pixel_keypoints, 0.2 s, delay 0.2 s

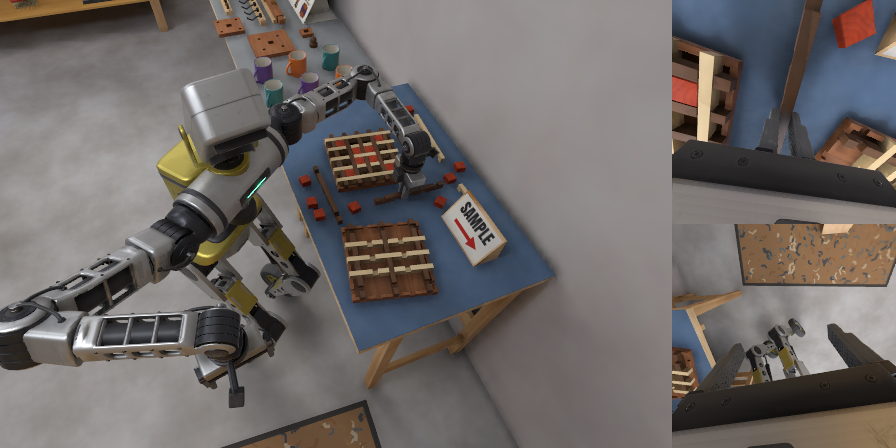R -186 280 760, -3 56 83, -86 41 -31, 110. L 211 -99 1211, -3 56 83, 33 79 -52, 13. Base. Camera 983, 3 -56 -83

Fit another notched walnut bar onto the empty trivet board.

R394684500 L577406444569451453568443448 B500500500
